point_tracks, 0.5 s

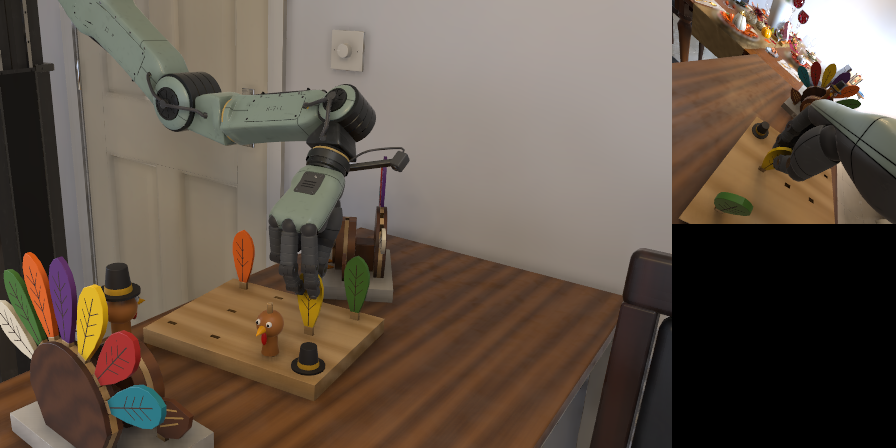R -38 85 919, -6 96 28, -46 22 -86, 1, tips 20 45 148, 31 64 150, 9 65 149, -13 48 72. Camera 477, 4 -95 -32
0: (313.1, 200.8, 0.885)
1: (312.1, 280.1, 0.927)
2: (304.9, 284.3, 0.910)
3: (0.020, 0.045, 0.148)
4: (0.031, 0.064, 0.150)
5: (0.009, 0.065, 0.149)
6: (-0.013, 0.048, 0.072)

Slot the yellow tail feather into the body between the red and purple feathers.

0: (314.2, 184.3, 0.881)
1: (313.0, 264.8, 0.923)
2: (306.2, 268.7, 0.905)
3: (0.022, 0.063, 0.142)
4: (0.029, 0.055, 0.146)
5: (0.008, 0.057, 0.145)
6: (-0.014, 0.050, 0.068)
